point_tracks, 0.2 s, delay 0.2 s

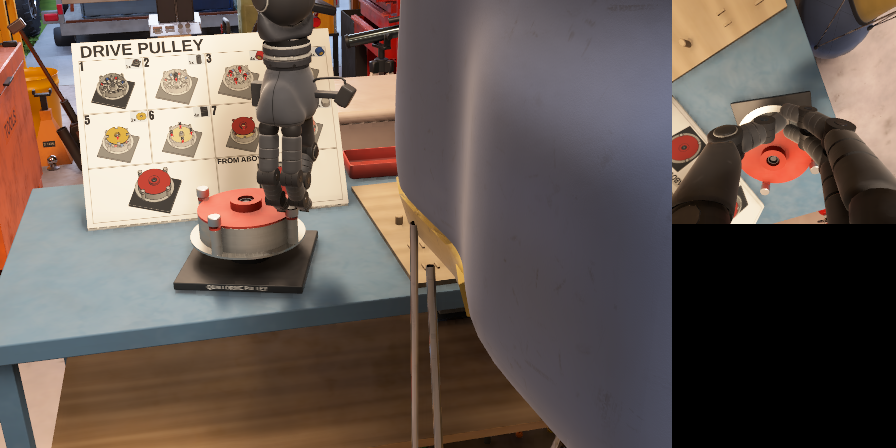R -55 -38 1077, 3 91 42, -31 41 -86, 0, tips 0 -8 175, 15 5 176, -15 10 178. Camera 534, -2 -91 -42
0: (289.0, 107.7, 1.026)
1: (296.3, 191.7, 1.085)
2: (291.0, 197.4, 1.068)
3: (0.000, -0.008, 0.175)
4: (0.015, 0.005, 0.176)
5: (-0.015, 0.010, 0.178)

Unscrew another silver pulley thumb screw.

0: (289.3, 108.2, 1.031)
1: (290.7, 192.3, 1.089)
2: (297.0, 197.2, 1.073)
3: (0.000, 0.000, 0.170)
4: (0.015, -0.001, 0.174)
5: (-0.015, 0.001, 0.174)
